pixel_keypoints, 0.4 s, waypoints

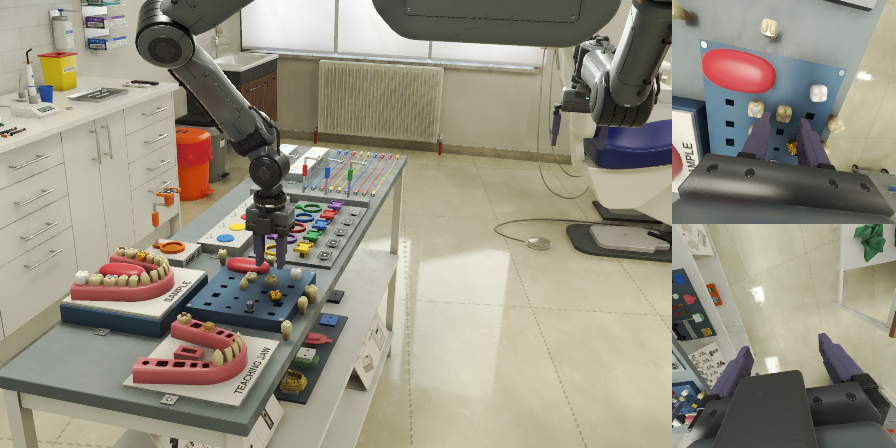R 566 -193 1583, -3 93 37, 97 11 -22, 94. L -141 79 1456, -3 93 37, 97 12 -22, 37. Base. Camera 690, 3 -93 -37

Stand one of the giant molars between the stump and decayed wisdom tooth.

L434503511447582510422577511
